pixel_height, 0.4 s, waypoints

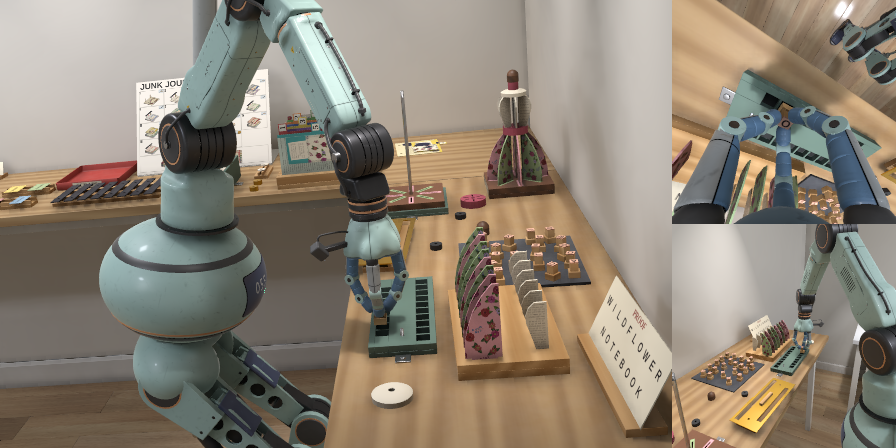R 5 546 1224, 0 100 0, 8 0 100, 11, tips 0 -12 147, 13 7 147, -12 6 147. Base. Camera 604, -4 31 95, 99 11 0

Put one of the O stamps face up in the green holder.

R380311046500500500489t500500500i490499496m510498495 B500500500
